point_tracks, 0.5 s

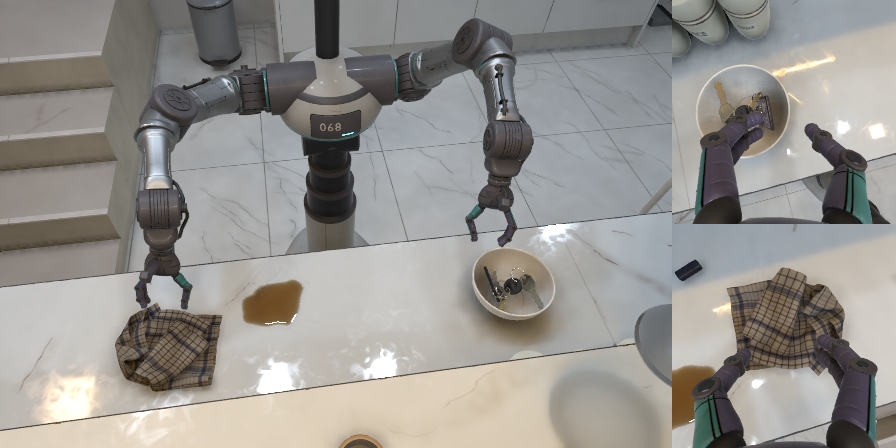R -292 133 867, -9 91 40, -100 -9 -1, 54, tips 0 -33 96, 8 32 97, -8 32 97. L 265 24 887, -6 92 38, -98 -12 14, 34, tips 0 23 96, 8 -22 96, -8 -22 96. Camera 863, 0 -62 -78
0: (160.2, 237.8, 0.819)
1: (185.4, 303.2, 0.867)
2: (142.0, 299.3, 0.866)
3: (0.000, -0.033, 0.096)
4: (0.008, 0.032, 0.097)
5: (-0.008, 0.032, 0.097)
10: (500.0, 170.6, 0.841)
11: (471.7, 235.0, 0.890)
12: (503.2, 238.9, 0.883)
13: (0.000, 0.023, 0.096)
14: (0.008, -0.022, 0.096)
15: (-0.008, -0.022, 0.096)

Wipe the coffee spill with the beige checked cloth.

0: (160.2, 237.9, 0.819)
1: (185.5, 303.4, 0.867)
2: (141.9, 299.4, 0.866)
3: (0.000, -0.034, 0.097)
10: (518.5, 144.9, 0.848)
11: (479.1, 207.9, 0.883)
12: (510.0, 217.6, 0.870)
13: (0.000, 0.022, 0.096)
